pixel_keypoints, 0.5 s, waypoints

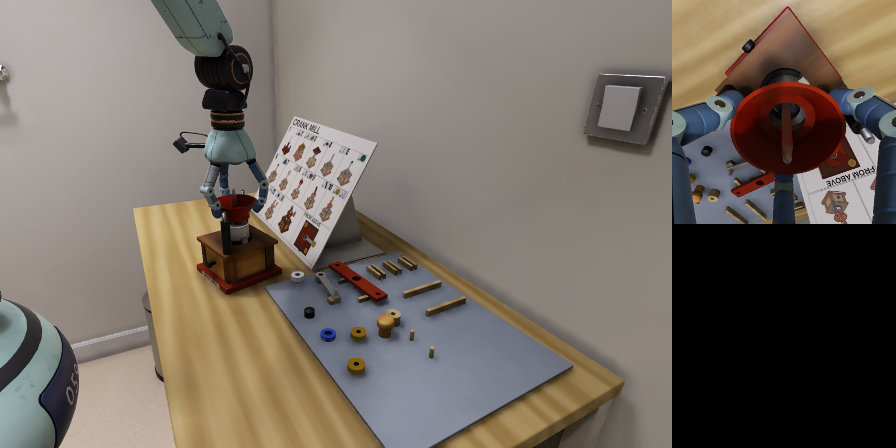R -201 -38 788, -3 92 39, 49 -32 81, 72, tips 0 -43 146, 39 23 147, -38 22 147. Base. Camera 428, 3 -92 -39

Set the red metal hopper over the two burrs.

R393384502384483510411466494t500503499i496498499m504497499 B499500500
